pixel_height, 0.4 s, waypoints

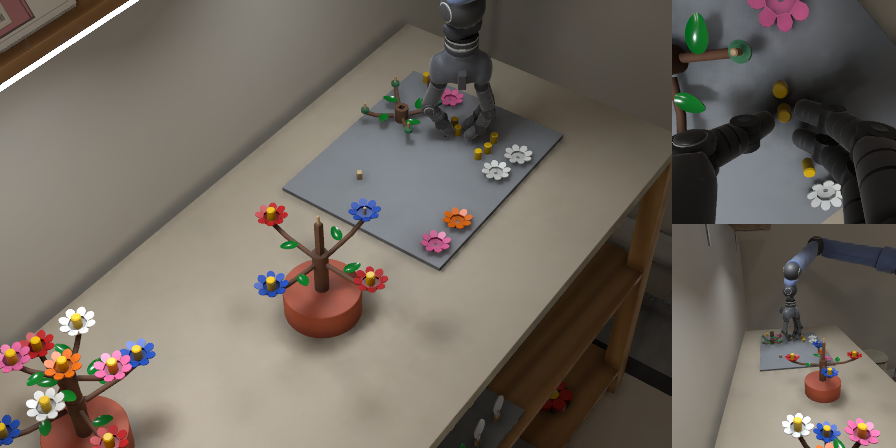R 189 1354 1598, 2 100 -1, 100 -2 -2, 17, tips 0 -20 177, 15 19 178, -15 19 178. Base. Camera 1390, -2 71 70, 100 3 0

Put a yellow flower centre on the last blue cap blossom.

R458125037500500500490t500505500i500496500m500495500 B500500500
